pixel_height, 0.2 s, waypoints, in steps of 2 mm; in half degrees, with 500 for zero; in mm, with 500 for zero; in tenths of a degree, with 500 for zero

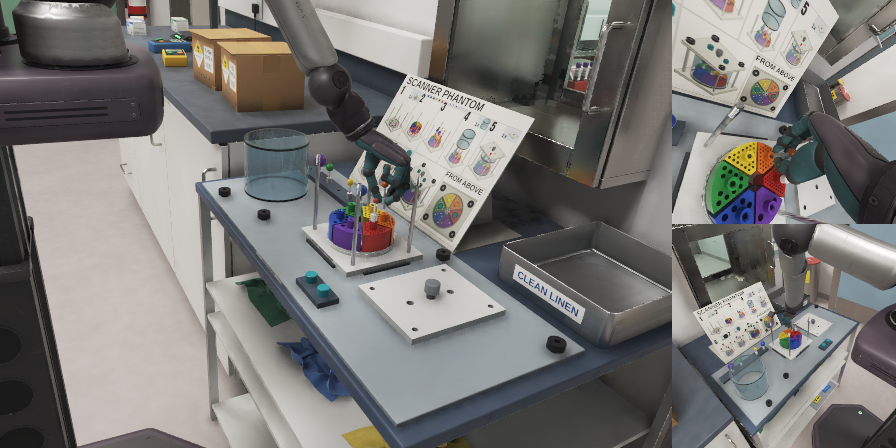R 119 421 976, 2 99 -10, 100 -2 2, 2, tips 15 34 123, 24 52 125, 5 51 124, -10 43 56, -22 42 51. Base. Camera 1317, 3 44 90, 100 -6 0

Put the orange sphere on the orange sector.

R384203440503500505498t501514495i498491496m500493496r500500500l501499501 B501499500
